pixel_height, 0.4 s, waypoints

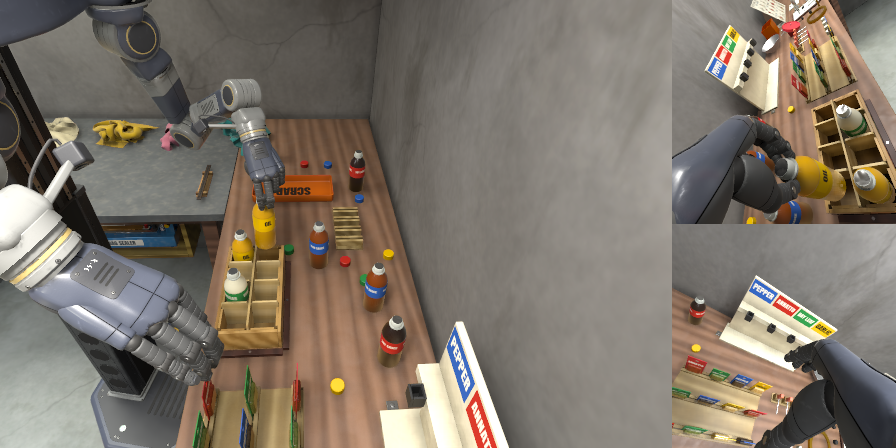R -174 385 240, 0 100 0, 99 0 -14, 96, tips 15 -12 123, 21 106 124, 4 106 125, -13 107 122, -28 104 102. L -146 575 730, 7 100 -2, -40 5 91, 21, tips 15 -28 125, 25 -63 126, 6 -63 125, -11 -43 56, -22 -41 52. Base. Camera 834, 2 66 75, 100 -4 0

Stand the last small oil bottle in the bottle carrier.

R160340450500500500500 L264219201499500500485t502486497i498508498m499505498r500500500l501500501
